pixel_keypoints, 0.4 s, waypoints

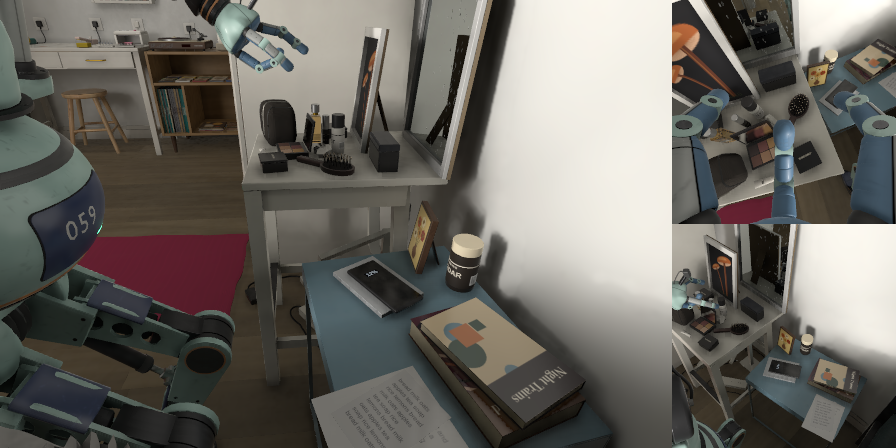R -105 -312 748, 75 59 30, -45 79 -42, 94, tips 0 -75 146, 60 35 147, 19 -11 113. Camera 917, 1 -87 -48

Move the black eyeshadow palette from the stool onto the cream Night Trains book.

R399205510463245487428303549t500501500i500500500m500500491
